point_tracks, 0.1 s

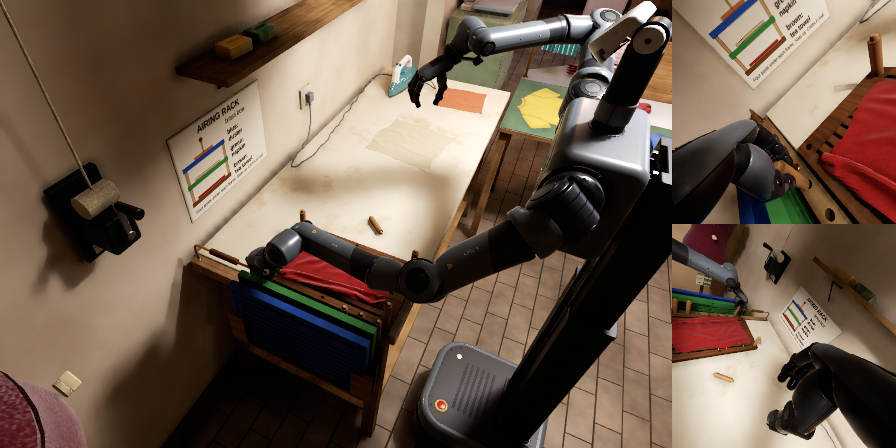R 279 -377 1305, -1 72 69, -99 8 -9, 40, tips 17 19 124, 26 75 125, 6 75 125, -15 75 121. L -199 147 1233, 0 73 69, 78 43 -45, 10, tips 17 -35 123, 25 -62 125, 6 -61 124, -14 -42 56. Base. Camera 1885, 0 -72 -69
0: (432.3, 61.7, 1.222)
1: (435.4, 99.8, 1.308)
2: (416.4, 100.8, 1.302)
3: (0.017, 0.019, 0.124)
4: (0.026, 0.075, 0.125)
5: (0.006, 0.075, 0.125)
6: (-0.015, 0.075, 0.121)
10: (261.6, 245.0, 1.150)
11: (270.2, 276.2, 1.226)
12: (262.8, 271.2, 1.239)
13: (0.017, -0.035, 0.123)
14: (0.025, -0.062, 0.125)
15: (0.006, -0.061, 0.124)
16: (-0.014, -0.042, 0.056)
base: (0.000, 0.000, 0.000)

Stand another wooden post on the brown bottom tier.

10: (261.4, 243.6, 1.148)
11: (268.8, 274.1, 1.226)
12: (263.9, 270.8, 1.235)
13: (0.020, -0.062, 0.112)
14: (0.024, -0.047, 0.119)
15: (0.006, -0.048, 0.118)
16: (-0.013, -0.043, 0.056)
